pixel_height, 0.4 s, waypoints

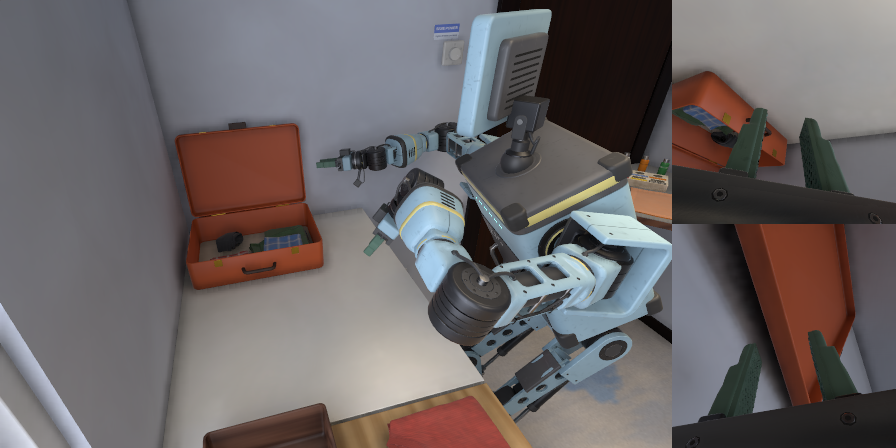R -72 514 1337, -97 13 20, -21 -16 -96, 42. L 72 525 786, -48 85 22, -42 0 -91, 30. Base. Camera 773, -2 50 86, 100 3 0

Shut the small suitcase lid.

R318160264504501507500 L371246249
